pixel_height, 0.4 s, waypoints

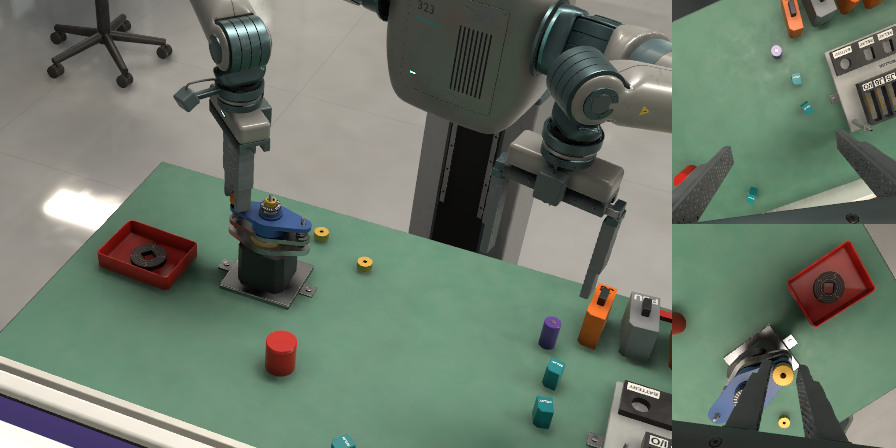R -81 901 1204, 0 100 0, -42 0 91, 32. L 318 786 946, 0 100 0, 83 0 -56, 128. Camera 1051, 5 62 79, 100 -8 0

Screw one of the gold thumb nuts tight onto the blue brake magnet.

R238194151500374500500 L538262265500500499500
